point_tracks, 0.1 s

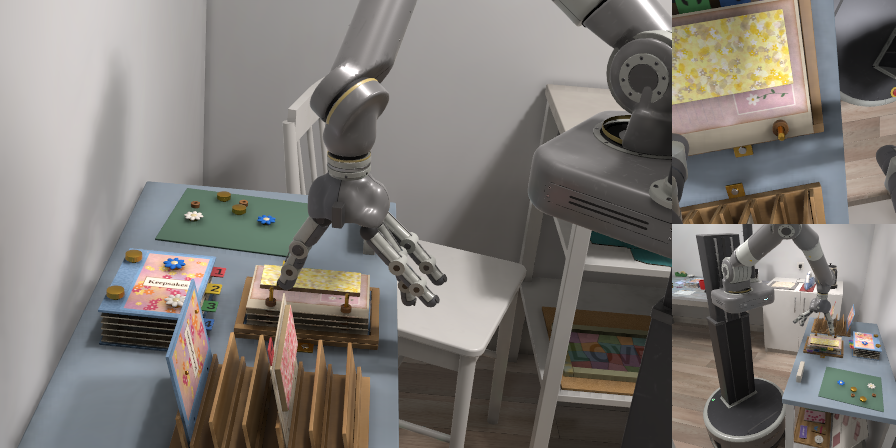R 17 85 1552, 0 89 45, 97 12 -23, 152, tips 0 -92 176, 30 125 156, 0 89 178, -30 125 157. Base. Camera 866, 7 -89 -45
0: (347.5, 207.2, 1.498)
1: (289.1, 275.0, 1.571)
2: (405.9, 290.6, 1.532)
3: (0.000, -0.092, 0.176)
4: (0.030, 0.125, 0.156)
5: (0.000, 0.089, 0.178)
6: (-0.030, 0.125, 0.157)
base: (0.000, 0.000, 0.000)

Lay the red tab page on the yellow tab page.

0: (347.9, 203.2, 1.494)
1: (290.4, 271.5, 1.567)
2: (405.3, 286.8, 1.529)
3: (0.000, -0.085, 0.176)
4: (0.030, 0.125, 0.157)
5: (0.000, 0.081, 0.178)
